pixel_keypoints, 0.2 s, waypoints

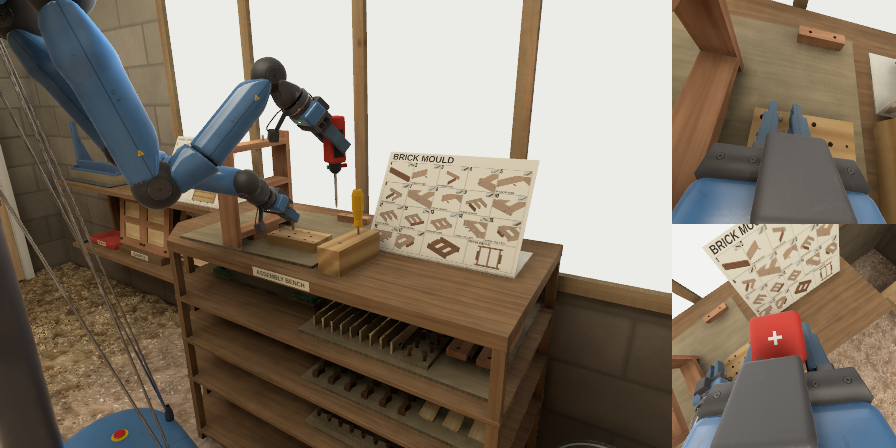R 5 -188 1025, 65 55 52, 47 25 -85, 46. L -136 -23 1332, 46 37 81, 83 14 -54, 19. Base. Camera 455, -3 -95 -30

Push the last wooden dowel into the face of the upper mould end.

R466327500496378496507381504 L433468504460494503450491503 B500500500
